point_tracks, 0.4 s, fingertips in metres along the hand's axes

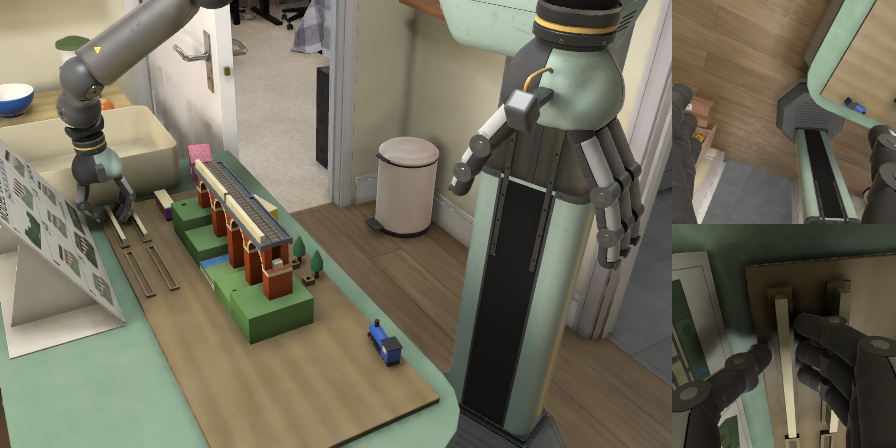R -459 -21 1329, 5 83 56, 87 -31 39, 18, tips 0 -19 145, 23 17 147, 0 17 147, -23 17 147. L 175 -15 570, -2 85 53, -76 -35 54, 126, tips 0 76 145, 23 -74 147, 0 -74 147, -23 -74 147. Base. Camera 729, 2 -85 -53
0: (94.1, 160.5, 1.263)
1: (99.9, 215.5, 1.322)
2: (118.5, 209.8, 1.337)
3 thumb: (0.000, -0.019, 0.145)
4 index: (0.023, 0.017, 0.147)
5 middle: (0.000, 0.017, 0.147)
6 ring: (-0.023, 0.017, 0.147)
10: (563.8, 72.6, 0.507)
11: (462.8, 179.6, 0.610)
12: (619.3, 236.9, 0.531)
13 thumb: (0.000, 0.076, 0.145)
14 index: (0.023, -0.074, 0.147)
15 middle: (0.000, -0.074, 0.147)
16 ring: (-0.023, -0.074, 0.147)
base: (0.000, 0.000, 0.000)

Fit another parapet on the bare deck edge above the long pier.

0: (94.0, 160.5, 1.263)
1: (102.8, 214.6, 1.325)
2: (115.5, 210.7, 1.334)
3 thumb: (0.000, -0.014, 0.145)
4 index: (0.023, 0.009, 0.147)
5 middle: (0.000, 0.010, 0.147)
6 ring: (-0.023, 0.009, 0.147)
10: (564.0, 73.1, 0.507)
11: (462.7, 179.8, 0.609)
12: (619.2, 237.5, 0.530)
